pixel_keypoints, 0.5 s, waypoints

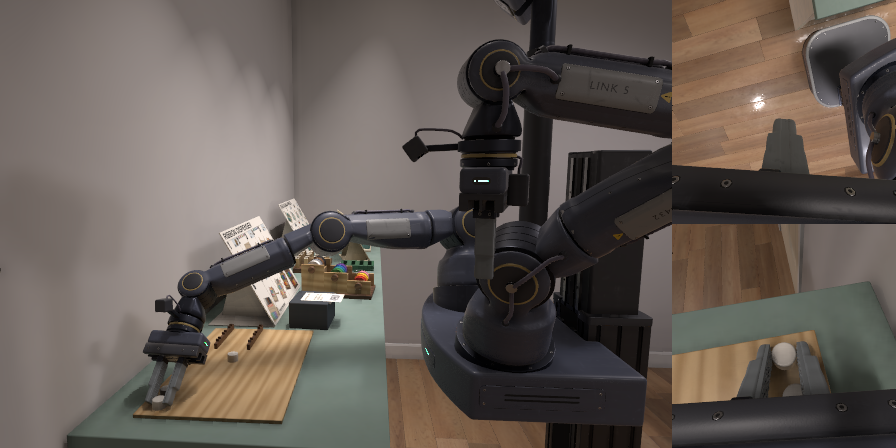R -323 318 819, -12 79 -60, -98 -2 18, 24. L 179 53 539, 1 99 13, 42 -12 90, 0. Base. Camera 444, 0 -99 -13

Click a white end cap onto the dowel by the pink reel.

R346649497330740500319739495 L650415500647561504645567496 B500500500
